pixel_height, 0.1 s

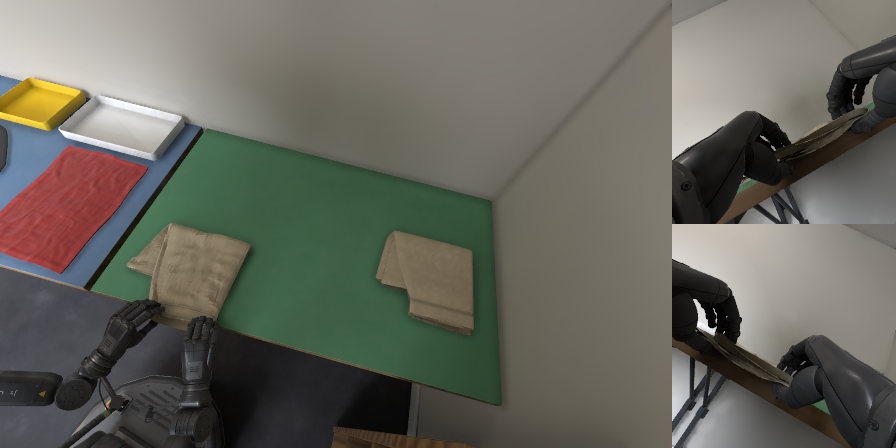R -268 871 213, -9 46 88, 2 -89 46, 18, tips 16 30 125, 21 64 125, 4 62 126, -12 62 122, -28 64 109. L -381 870 243, 49 46 74, -20 89 -41, 18, tips 15 -30 124, 21 -62 126, 4 -64 125, -12 -62 122, -27 -65 109. Base. Camera 885, 9 84 54, 99 -11 0

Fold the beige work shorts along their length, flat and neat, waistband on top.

R199323020497500501492t499505500i500496500m500495500r500495500l500495500 L158310021497500501492t500496500i500505500m500505500r500505500l500505500 B500500500
